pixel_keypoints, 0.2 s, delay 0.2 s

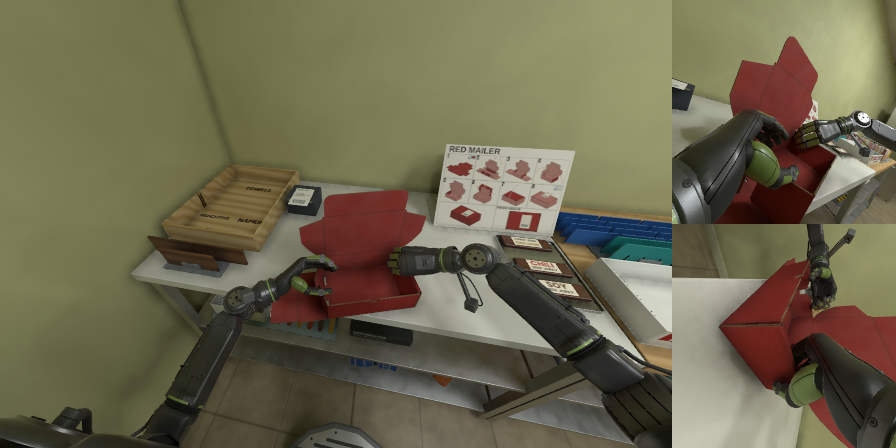R 193 126 668, -11 14 98, -99 6 -12, 15, tips 15 31 124, 21 63 125, 4 60 125, -13 59 122, -27 61 109. L -16 143 582, 96 26 9, -21 90 -38, 43, tips 15 -18 124, 21 -76 126, 4 -76 125, -13 -77 122, -27 -79 109. Base. Camera 579, 0 -75 -66

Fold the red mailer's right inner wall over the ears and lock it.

R577562503570565500553568499t501491500i500512500m500511500r500513500l500511500 L448565507490602504495563509t494507500i500500500m500500501r500500500l497501500 B500500500
